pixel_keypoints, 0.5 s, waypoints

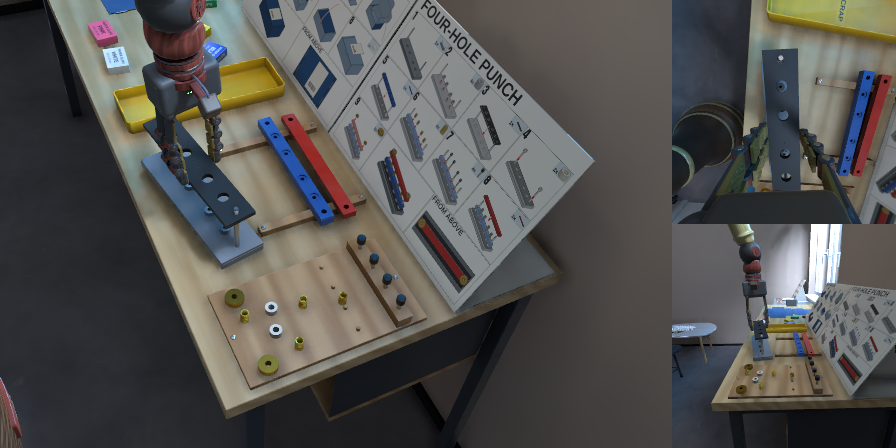R -212 -99 1073, -4 62 78, 80 -44 40, 49. Camera 869, 9 -65 -76

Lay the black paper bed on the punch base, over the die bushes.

R355329524343430520377409519
